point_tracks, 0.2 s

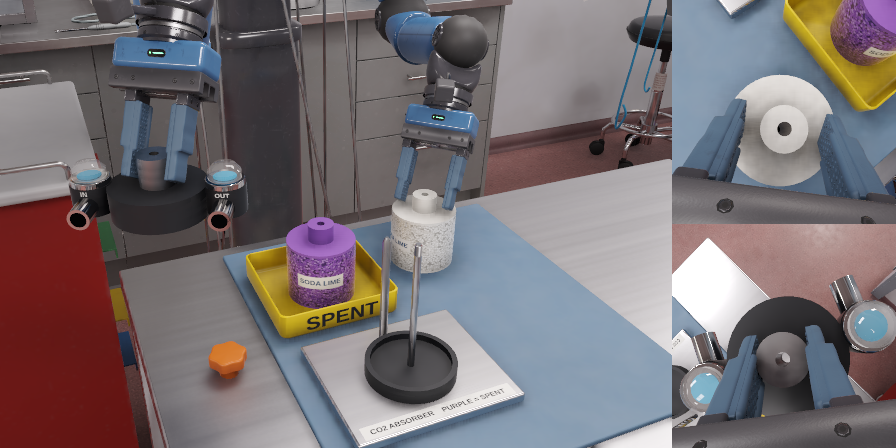R -179 -55 697, -12 99 -3, -97 -11 20, 35. L 125 -39 991, -23 97 -3, -91 -20 36, 58. Base. Camera 555, 0 -87 -49
0: (168.3, 46.8, 0.700)
1: (179.4, 169.5, 0.692)
2: (128.0, 164.3, 0.703)
10: (443.1, 112.4, 0.994)
11: (397.6, 190.2, 1.005)
12: (451.1, 200.7, 0.977)
base: (0.000, 0.000, 0.000)

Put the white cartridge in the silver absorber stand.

0: (168.6, 45.0, 0.700)
1: (174.2, 167.0, 0.693)
2: (133.4, 163.0, 0.702)
10: (442.7, 112.1, 0.995)
11: (410.7, 192.5, 0.999)
12: (436.9, 197.6, 0.985)
